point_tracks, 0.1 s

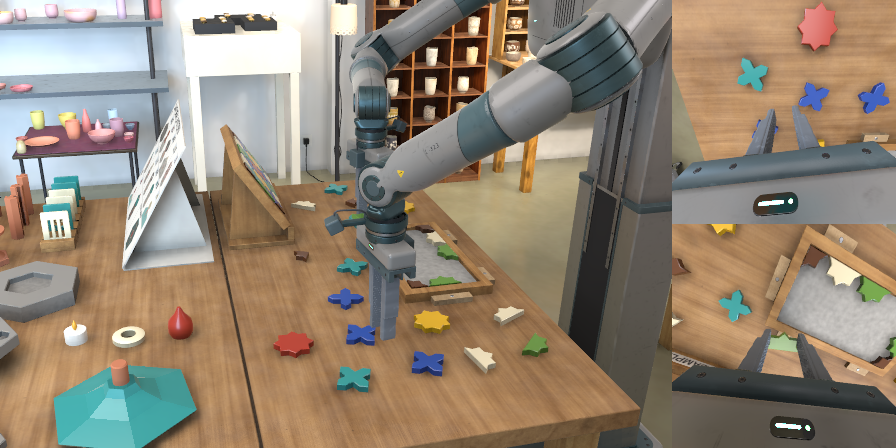R 75 -21 1596, -1 92 40, 50 35 -79, 48. L 78 170 1178, 0 91 41, -36 -38 85, 31. Base. Camera 683, 1 -92 -40
0: (369.2, 163.7, 1.548)
1: (359.9, 209.0, 1.623)
2: (376.2, 219.1, 1.568)
10: (383.6, 260.8, 1.129)
11: (375.3, 317.2, 1.200)
12: (388.1, 332.4, 1.156)
base: (0.000, 0.000, 0.000)

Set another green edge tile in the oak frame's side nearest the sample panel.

0: (391.5, 175.2, 1.478)
1: (384.4, 222.4, 1.551)
2: (394.8, 232.7, 1.500)
10: (369.4, 280.1, 1.082)
11: (357.6, 339.0, 1.148)
12: (377.5, 353.4, 1.111)
